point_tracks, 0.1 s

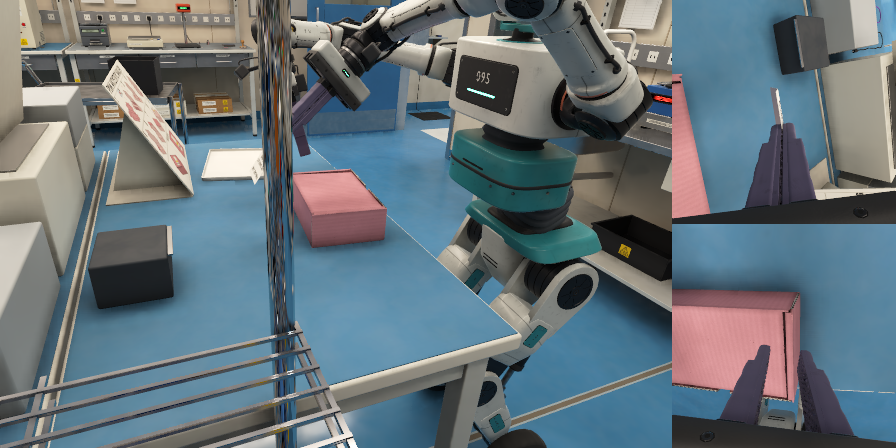R -73 -171 1018, 26 92 31, -10 -29 95, 30. L -95 -174 833, -69 72 3, -63 -58 -51, 0. Base. Camera 431, 3 -89 -45
0: (287.6, 95.4, 0.981)
1: (303.3, 149.6, 0.995)
2: (302.6, 146.7, 1.042)
10: (328.6, 83.4, 0.829)
11: (280.4, 126.4, 0.828)
12: (287.8, 133.9, 0.838)
base: (0.000, 0.000, 0.000)

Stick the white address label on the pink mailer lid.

0: (287.7, 95.4, 0.981)
1: (303.2, 149.5, 0.995)
2: (302.6, 146.6, 1.042)
10: (351.7, 83.1, 0.869)
11: (306.4, 124.9, 0.870)
12: (313.2, 131.8, 0.880)
